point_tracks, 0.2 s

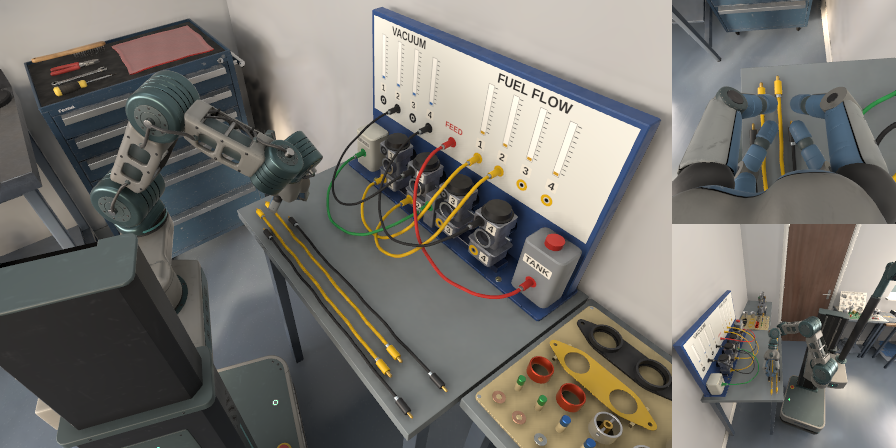R -142 -82 1099, -27 20 94, 91 38 18, 28, tips 0 -24 157, 23 0 158, 0 24 157, -24 0 157. Base. Camera 800, -7 -72 -70
0: (286.1, 175.7, 0.986)
1: (269.2, 186.3, 1.095)
2: (287.2, 193.8, 1.103)
3: (0.000, -0.024, 0.157)
4: (0.023, 0.000, 0.158)
5: (0.000, 0.024, 0.157)
6: (-0.024, 0.000, 0.157)
base: (0.000, 0.000, 0.000)

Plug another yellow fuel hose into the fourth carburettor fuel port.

0: (288.4, 193.7, 1.006)
1: (268.0, 198.5, 1.111)
2: (285.8, 205.1, 1.125)
4: (0.023, 0.000, 0.157)
5: (0.000, 0.023, 0.157)
6: (-0.023, 0.000, 0.157)
